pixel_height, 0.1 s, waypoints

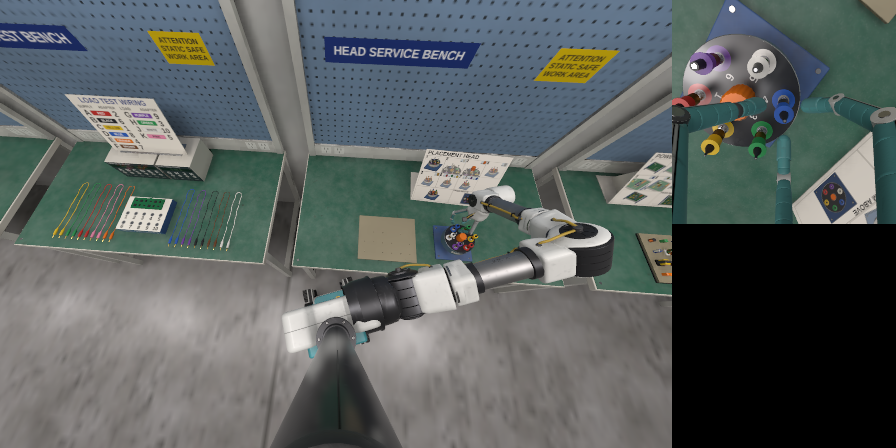R 596 1029 390, 0 100 0, 1 0 100, 40, tips 0 -27 199, 22 13 199, -23 13 199. Base. Camera 1179, -1 93 36, 100 1 0

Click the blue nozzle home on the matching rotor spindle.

R462222212500500501520t500491500i509505500m491505500 B501500500
